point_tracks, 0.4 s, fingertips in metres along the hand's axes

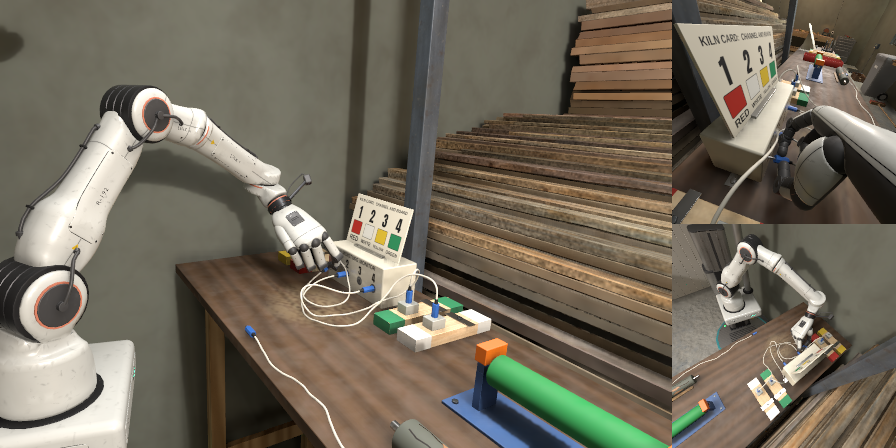R -27 121 1227, 32 85 41, 49 22 -84, 0, tips 23 52 155, 34 77 157, 9 64 89, -15 61 80, -32 59 72. Base. Camera 443, 5 -97 -24
0: (308.9, 230.6, 1.177)
1: (323.0, 268.3, 1.235)
2: (326.6, 270.6, 1.218)
3 thumb: (0.023, 0.052, 0.155)
4 index: (0.034, 0.077, 0.157)
5 middle: (0.009, 0.064, 0.089)
6 ring: (-0.015, 0.061, 0.080)
7 little: (-0.032, 0.059, 0.072)
base: (0.000, 0.000, 0.000)

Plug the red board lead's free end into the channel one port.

0: (305.7, 231.1, 1.173)
1: (319.9, 269.0, 1.230)
2: (323.5, 271.3, 1.213)
3 thumb: (0.027, 0.057, 0.152)
4 index: (0.027, 0.074, 0.155)
5 middle: (0.009, 0.065, 0.088)
6 ring: (-0.015, 0.062, 0.078)
7 little: (-0.031, 0.060, 0.072)
